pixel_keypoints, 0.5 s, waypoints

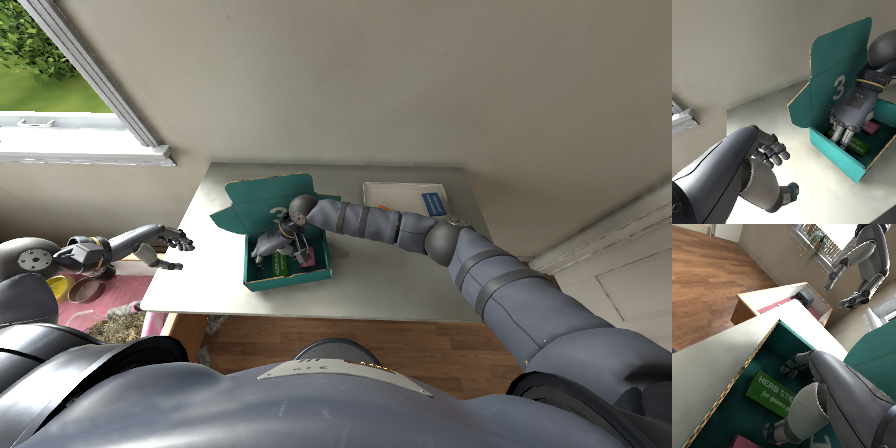R -170 106 659, 0 55 83, -98 16 -11, 74, tips 14 2 124, 24 91 126, 6 91 126, -10 41 65, -22 40 59. L -367 77 537, 40 55 73, -12 82 -55, 34, tips 15 -22 124, 21 -71 126, 4 -71 125, -12 -72 122, -27 -74 109. Base. Head 5 56. Camera 1483, 0 -55 -83

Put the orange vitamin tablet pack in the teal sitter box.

R444490356473525381433535377t500500500i500500500m500500500r500499501l500500501 L293506500342560504351533496t500500500i500500500r500500501l500500500 B500500500 E500500
